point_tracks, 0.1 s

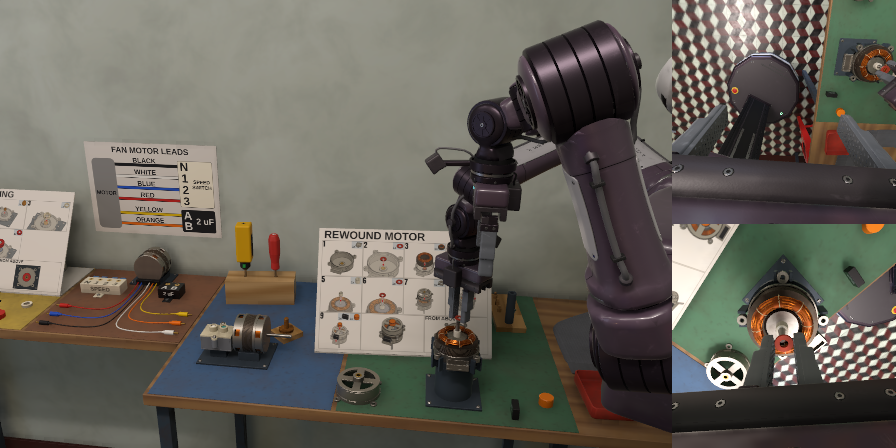R 254 185 1270, 0 94 34, 68 25 -69, 18. L 235 46 976, 0 94 34, 19 -34 92, 110. Base. Camera 1606, 0 -94 -35
0: (462.9, 259.5, 1.228)
1: (451.1, 309.8, 1.283)
2: (466.2, 316.5, 1.256)
10: (490.2, 178.6, 0.935)
11: (482.0, 237.1, 1.036)
12: (484.8, 268.4, 0.916)
base: (0.000, 0.000, 0.000)

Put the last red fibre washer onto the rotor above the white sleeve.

0: (462.0, 261.8, 1.231)
1: (450.8, 312.2, 1.285)
2: (464.9, 318.4, 1.260)
10: (490.0, 178.6, 0.936)
11: (481.9, 237.1, 1.037)
12: (484.6, 268.3, 0.917)
